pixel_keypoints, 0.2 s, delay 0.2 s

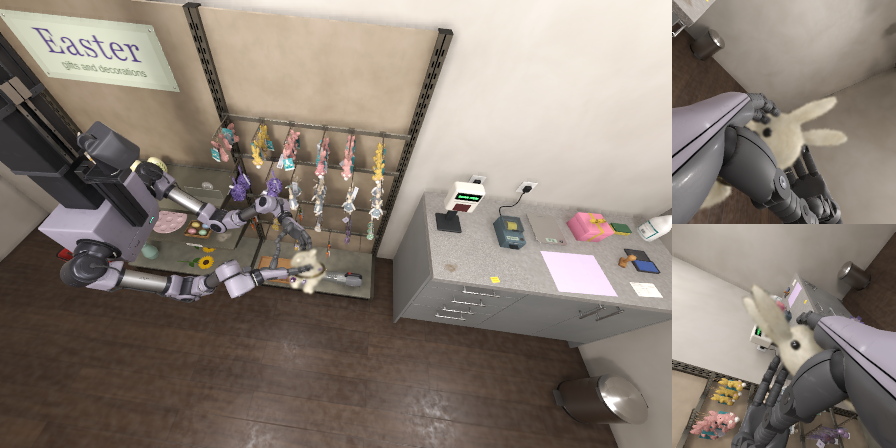R -182 107 1023, 36 -79 49, 90 43 3, 96, tips 14 -3 125, 30 143 97, 5 153 102, -20 145 97, -44 122 86. L -178 84 1045, -14 73 -67, -95 -29 -13, 96, tips 15 12 123, 28 -120 114, 5 -126 121, -15 -91 123, -42 -114 94. Base. Camera 1194, 5 -60 -80

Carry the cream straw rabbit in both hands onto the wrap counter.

R438579501439529500466548501t500499500i501500501m500500500r500499501l499500500 L462498500441524500469537499t500500500i500501501m500503502r499496499l500500499 B570499501
